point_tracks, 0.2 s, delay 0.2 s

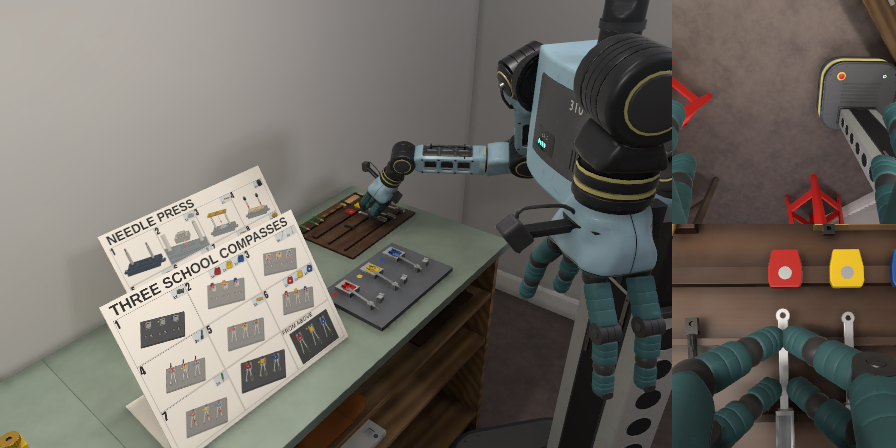R 98 -37 1574, -34 60 72, 64 -42 65, 0, tips 18 -7 131, 19 6 131, -19 9 131, -19 -9 131. L 224 94 504, 5 86 51, -17 -49 85, 112, tips 19 66 131, 19 -66 131, -19 -66 131, -19 66 131. Base. Camera 814, -5 -86 -51
0: (386.3, 182.7, 1.488)
1: (367.0, 211.4, 1.568)
2: (371.2, 208.6, 1.581)
3: (0.018, -0.007, 0.131)
4: (0.019, 0.006, 0.131)
5: (-0.019, 0.009, 0.131)
6: (-0.019, -0.009, 0.131)
10: (605.9, 210.9, 0.443)
11: (544.3, 282.9, 0.560)
12: (623.9, 377.7, 0.448)
13: (0.019, 0.066, 0.131)
14: (0.019, -0.066, 0.131)
15: (-0.019, -0.066, 0.131)
16: (-0.019, 0.066, 0.131)
base: (0.000, 0.000, 0.000)

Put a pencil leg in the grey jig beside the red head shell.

0: (386.6, 178.0, 1.469)
1: (366.9, 207.3, 1.549)
2: (371.2, 204.5, 1.562)
3: (0.019, -0.005, 0.130)
4: (0.019, 0.003, 0.129)
5: (-0.019, 0.004, 0.129)
6: (-0.019, -0.004, 0.129)
10: (606.3, 210.9, 0.443)
11: (544.4, 282.9, 0.560)
12: (624.1, 377.7, 0.448)
